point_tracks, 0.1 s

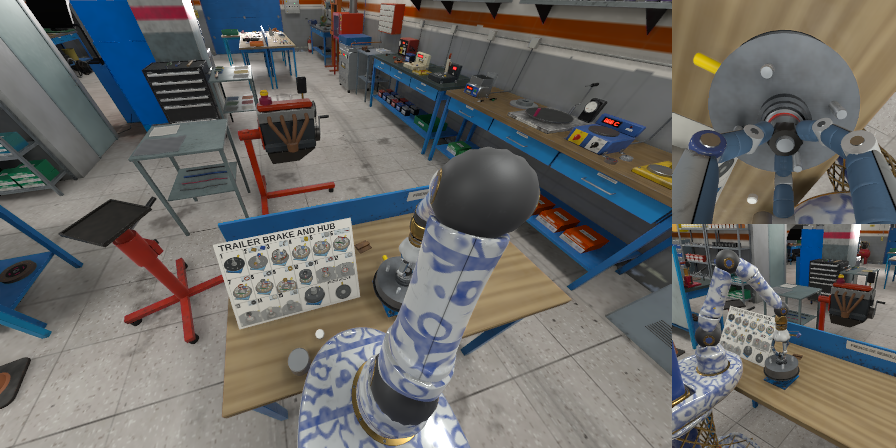R 234 151 736, 1 70 71, 23 69 -68, 24, tips 0 -19 146, 18 11 146, -17 9 147. Base. Head -15 46. Camera 1616, 0 -70 -72
0: (415.3, 245.9, 0.651)
1: (403.2, 263.4, 0.751)
2: (409.2, 274.6, 0.721)
3: (0.000, -0.019, 0.146)
4: (0.018, 0.011, 0.146)
5: (-0.017, 0.009, 0.147)
base: (0.000, 0.000, 0.000)
head: (-0.260, 0.799)

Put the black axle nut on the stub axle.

0: (415.6, 245.9, 0.651)
1: (403.0, 263.2, 0.752)
2: (409.7, 274.8, 0.721)
3: (0.000, -0.020, 0.146)
4: (0.020, 0.012, 0.146)
5: (-0.018, 0.010, 0.147)
